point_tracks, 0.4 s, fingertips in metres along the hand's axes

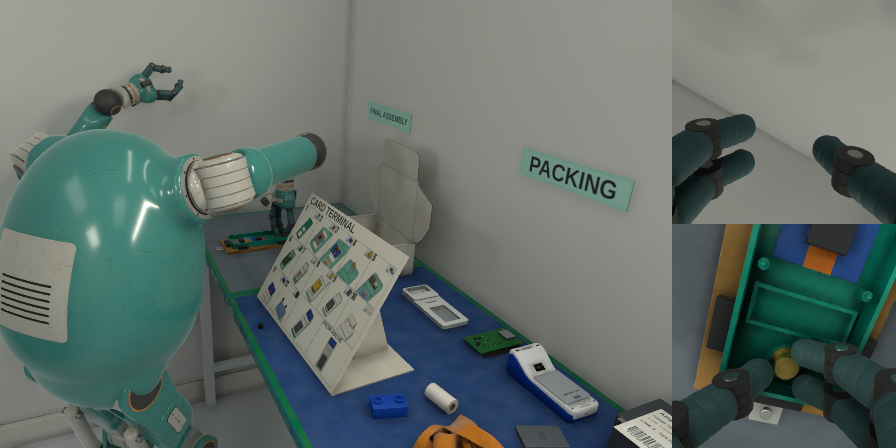R -172 23 1688, -8 91 40, -69 -34 64, 10, tips 0 -15 146, 12 12 147, -12 12 147. L -502 -448 1610, 54 -48 68, -56 -82 -13, 33, tips 0 26 146, 12 -24 147, -12 -25 147. Base. Camera 659, 4 -93 -35
0: (282.9, 195.3, 1.640)
1: (284.3, 231.9, 1.678)
2: (278.4, 228.6, 1.697)
3 thumb: (0.000, -0.015, 0.146)
4 index: (0.012, 0.012, 0.147)
5 middle: (-0.012, 0.012, 0.147)
10: (139.8, 88.8, 1.528)
11: (165.9, 69.3, 1.607)
12: (176.3, 84.0, 1.614)
13 thumb: (0.000, 0.026, 0.146)
14 index: (0.012, -0.024, 0.147)
15 middle: (-0.012, -0.025, 0.147)
base: (0.000, 0.000, 0.000)

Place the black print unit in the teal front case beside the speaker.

0: (282.9, 192.0, 1.636)
1: (284.5, 228.8, 1.674)
2: (278.3, 225.4, 1.694)
3 thumb: (0.000, -0.015, 0.145)
4 index: (0.012, 0.014, 0.147)
5 middle: (-0.012, 0.014, 0.147)
13 thumb: (0.000, 0.025, 0.146)
15 middle: (-0.012, -0.024, 0.147)
